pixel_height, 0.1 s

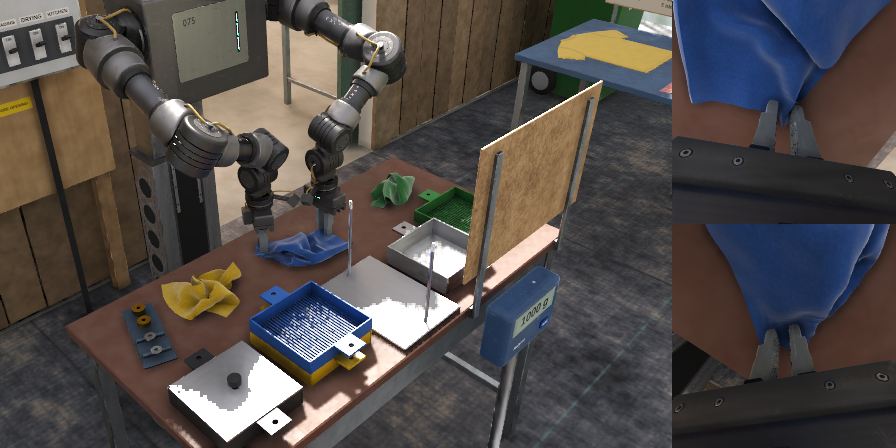R -178 1034 1465, 1 100 0, 25 0 -97, 14. L -22 1035 1546, 0 100 0, -72 0 69, 16. Base. Camera 1049, 0 55 83, 100 -1 0

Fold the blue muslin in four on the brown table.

R262245012500500501503 L324228011501500500499 B500500500
